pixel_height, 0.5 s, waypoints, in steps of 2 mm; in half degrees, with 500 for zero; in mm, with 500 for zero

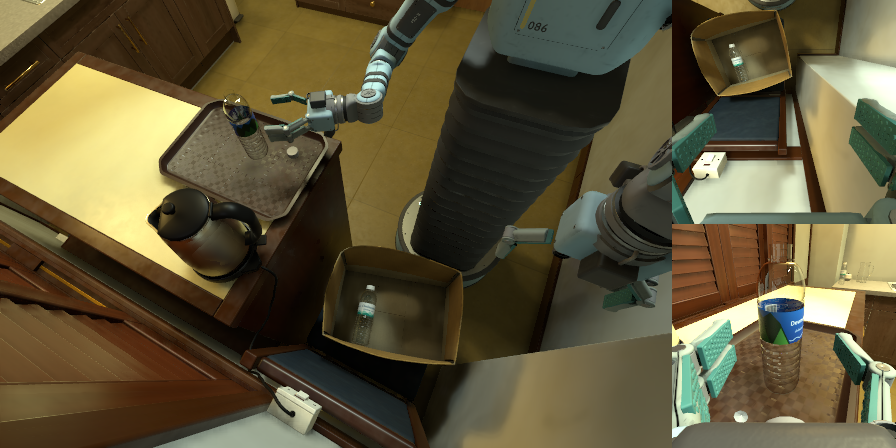R -210 583 569, -100 5 1, 1 0 100, 95. L 240 436 123, 0 100 0, 89 0 -45, 120. Camera 1720, -9 90 42, 100 10 0

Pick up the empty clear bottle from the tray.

R242120567501499503499 L552271642
